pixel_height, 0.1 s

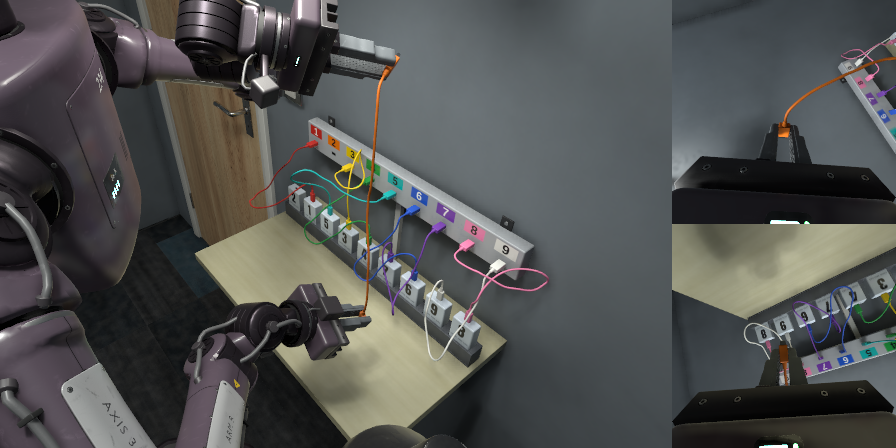R 41 630 520, 74 47 48, -41 -25 88, 11. L 56 218 579, 96 26 15, -29 87 39, 15. Base. Camera 796, 0 63 77, 100 0 0

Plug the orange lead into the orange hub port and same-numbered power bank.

R356317169505499503489 L377062582498501496485 B500500500
